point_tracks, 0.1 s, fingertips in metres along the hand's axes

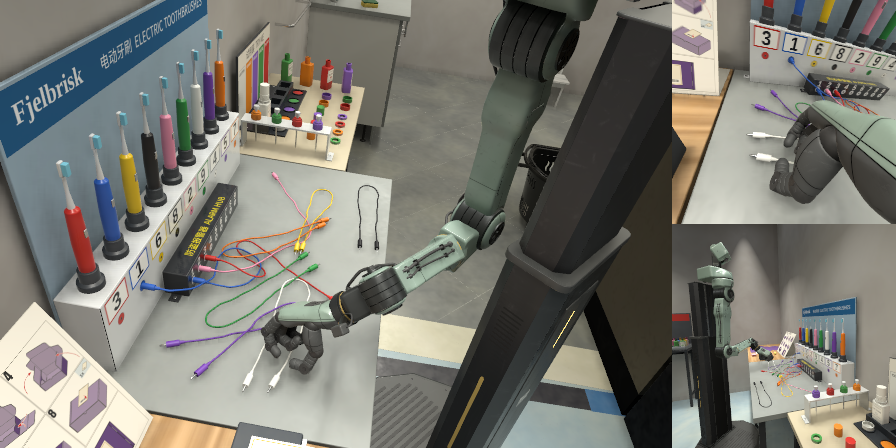R -102 273 969, -33 90 30, -81 -43 40, 11, tips 22 35 128, 23 78 131, 8 52 90, -14 48 79. Base. Camera 844, 11 -79 -60
0: (302.0, 310.0, 0.933)
1: (289.5, 365.6, 0.962)
2: (277.5, 357.1, 0.975)
3 thumb: (0.022, 0.035, 0.128)
4 index: (0.023, 0.078, 0.131)
5 middle: (0.008, 0.052, 0.090)
6 ring: (-0.014, 0.048, 0.079)
base: (0.000, 0.000, 0.000)

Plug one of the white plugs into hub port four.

0: (297.8, 317.1, 0.930)
1: (285.8, 372.6, 0.960)
2: (273.8, 364.0, 0.972)
3 thumb: (0.022, 0.034, 0.128)
